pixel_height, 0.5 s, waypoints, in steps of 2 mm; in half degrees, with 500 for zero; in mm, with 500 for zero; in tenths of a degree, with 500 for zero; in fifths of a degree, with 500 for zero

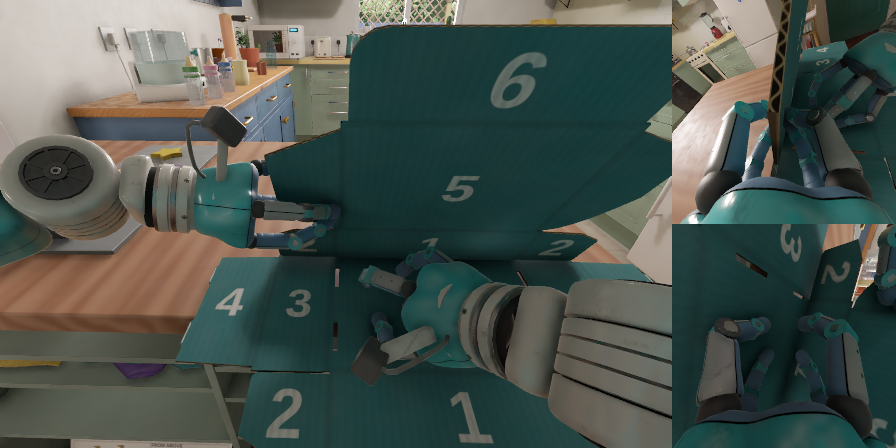R 62 241 247, -37 53 77, 48 -60 64, 44, tips 0 -29 123, 29 0 123, 0 29 123, -26 0 122. L -9 156 284, 93 23 28, 34 -34 -88, 6, tips 0 6 122, 12 0 118, 0 -13 121, -7 0 122. Base. Head 0 31. Camera 1111, 0 52 85, 100 0 0

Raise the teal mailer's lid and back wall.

R393298432499500500507t500493501i500500499m500501500r482500503 L329173478412479474547t500527499i525500504m500475502r479500500 B500500500
